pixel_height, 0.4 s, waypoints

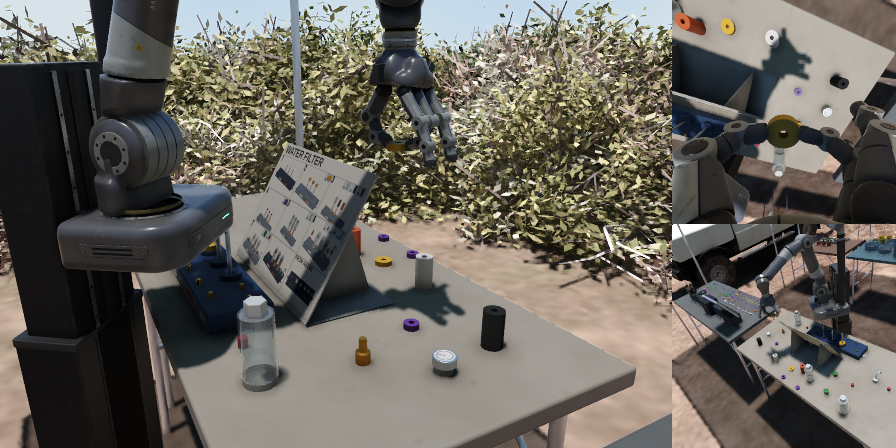R 114 174 989, 1 100 0, 69 -1 -73, 35, tips 0 -31 157, 30 95 176, 0 27 159, -30 94 176. Base. Camera 518, -1 31 95, 100 2 0

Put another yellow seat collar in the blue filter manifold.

R382151338500493501485t500506497i500500500m500490496r500500500 B500500500
